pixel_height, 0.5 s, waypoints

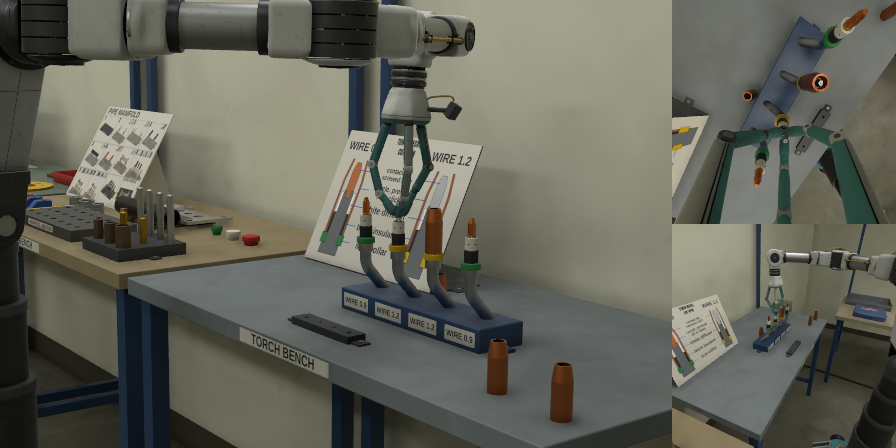R 109 287 1842, -6 100 -5, -81 -8 -58, 5, tips 0 -8 199, 8 5 199, -8 5 199. Base. Camera 482, 0 17 99, 100 -1 0

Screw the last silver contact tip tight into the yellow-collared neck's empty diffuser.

R399208196500648500504t500514495i480489490m520487490 B500500500
